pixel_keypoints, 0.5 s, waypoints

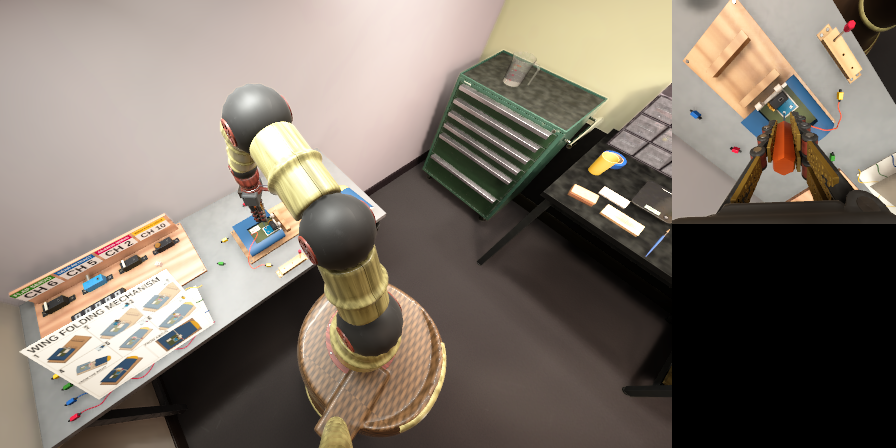R -292 -35 1068, -3 52 85, -2 85 -52, 21. Base. Camera 1046, 0 -53 -85

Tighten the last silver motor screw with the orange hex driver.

R417455505422482496427486510
